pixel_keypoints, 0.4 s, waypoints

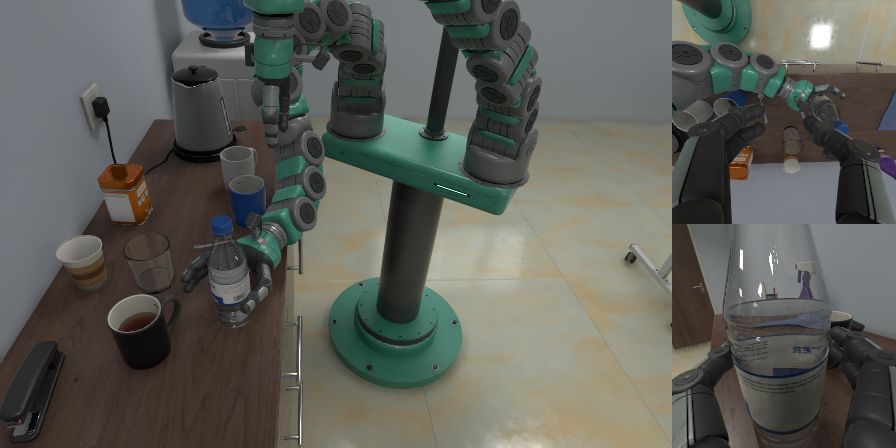R -195 113 742, -43 53 -72, -90 -29 32, 99, tips 0 -59 145, 12 58 146, -12 58 147. L -100 -154 736, -7 81 58, 0 58 -81, 42, tips 0 30 146, 12 -29 147, -12 -29 147. Camera 635, 4 -79 -61

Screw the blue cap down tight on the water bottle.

R440493538436575557376542556t500499500i500500500m500500500 L437246500436369503440348497t500500500i500499500m500500500
